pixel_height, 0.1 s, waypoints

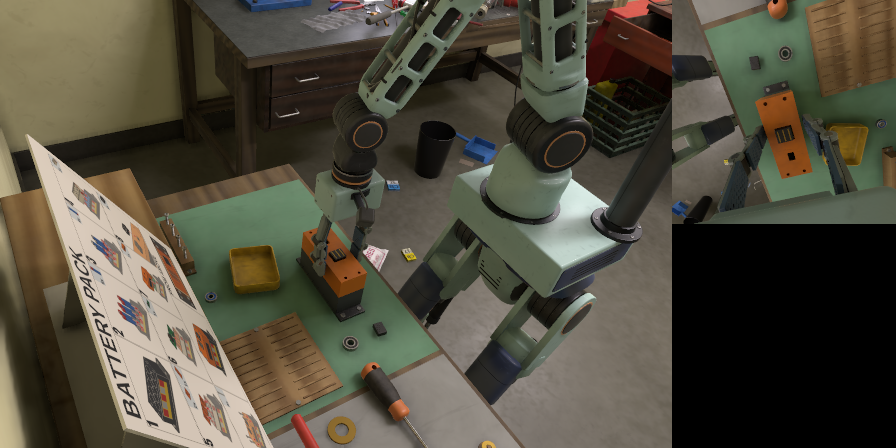R 79 703 689, 0 100 -1, -86 -1 -51, 64. Base. Camera 795, 7 67 74, 99 -11 0

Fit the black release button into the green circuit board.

R338256093500500500501 B500500500
